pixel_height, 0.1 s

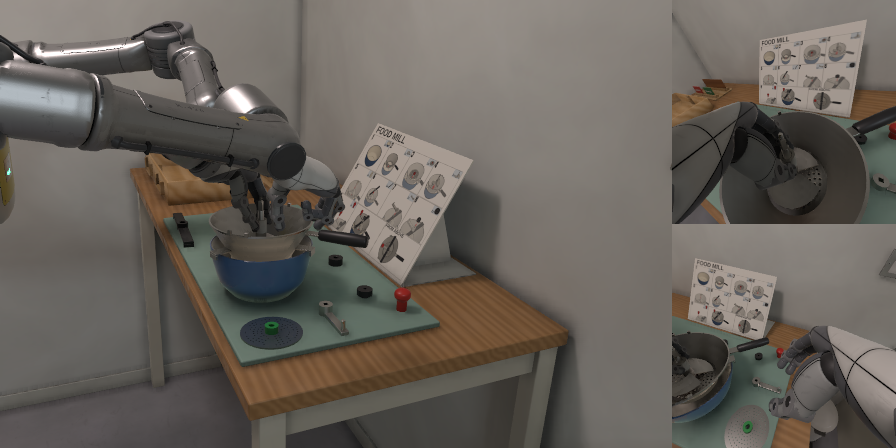R -46 322 912, -17 90 39, 92 0 40, 45, tips 14 20 134, 26 81 135, 7 81 136, -11 43 71. L -136 404 1129, 37 92 -10, -36 5 -93, 16, tips 16 -34 134, 26 -67 136, 6 -65 135, -11 -47 60. Base. Camera 560, 1 34 94, 100 -4 0

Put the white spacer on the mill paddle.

R298219238500500500501t500500500r500500500 L258220157500500500501t500501500i500499500m500499500r500501500 B500500500
